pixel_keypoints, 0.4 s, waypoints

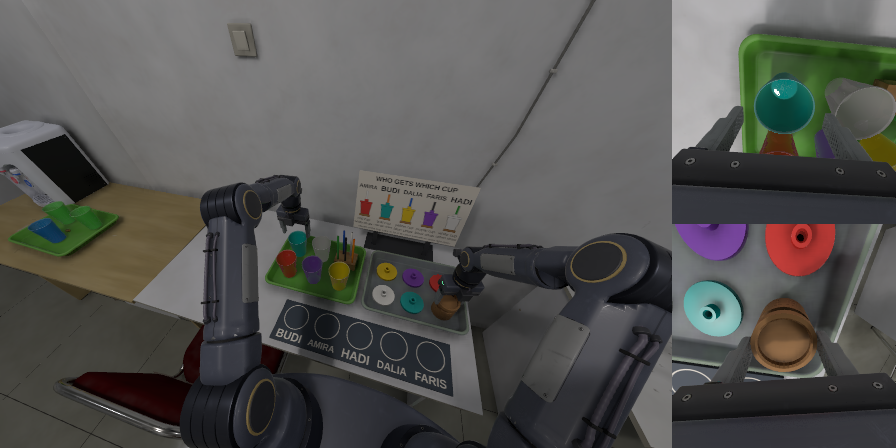R 378 254 751, 0 72 70, 100 1 -1, 71. L -160 33 903, 0 72 70, 96 19 -19, 90. Base. Camera 789, 0 -72 -70

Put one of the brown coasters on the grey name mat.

R607577470583608472607607474 L456477499 B500500500
